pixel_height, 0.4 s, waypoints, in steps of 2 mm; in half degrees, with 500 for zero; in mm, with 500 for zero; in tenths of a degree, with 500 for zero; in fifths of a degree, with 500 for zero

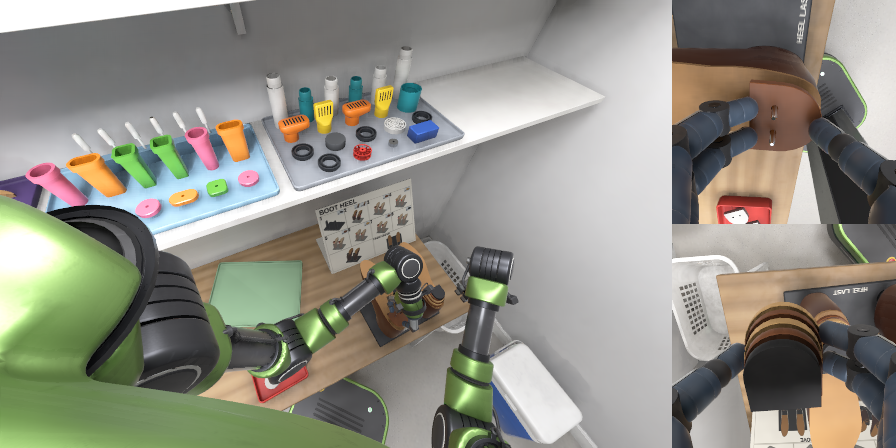R 401 727 280, 0 100 0, -90 0 -43, 46, tips 0 -32 145, 12 31 146, -12 32 146. L 196 798 227, 0 100 0, 44 0 -90, 35, tips 0 26 146, 12 -26 147, -12 -26 147. Base. Head 22 54. Camera 1828, 0 81 58, 100 0 0

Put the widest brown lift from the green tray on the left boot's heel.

R471289551500499499485t500516496i500487497m500486497 L399316509500500500485t500481493i500515496m500515496 B500500500 E499500
